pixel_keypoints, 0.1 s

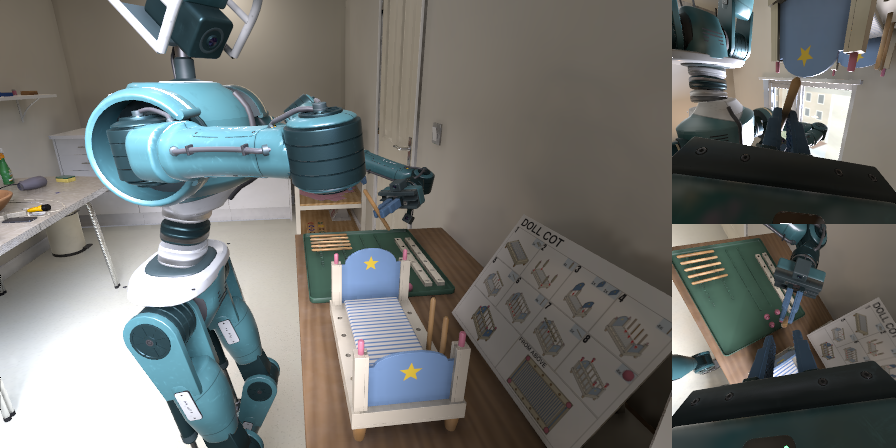R 43 -96 854, 49 50 72, 87 -33 -36, 25. L 111 -28 939, -63 44 -64, 73 4 -69, 8. Base. Camera 1352, 0 -94 -35

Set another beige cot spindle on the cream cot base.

R493388509 L568453500547482503540481497
